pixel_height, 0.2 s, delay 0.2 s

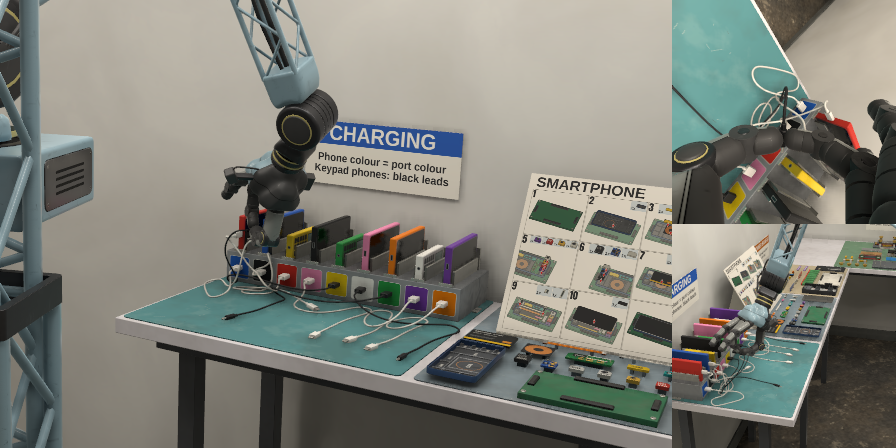R -134 360 1691, -34 80 50, -29 -60 75, 0, tips 0 -14 158, 30 95 176, 0 10 161, -30 96 176. Camera 495, 1 20 98, 100 -5 0

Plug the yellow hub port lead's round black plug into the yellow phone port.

R268240110506438498499t500512492i500500500m500481488r500500500
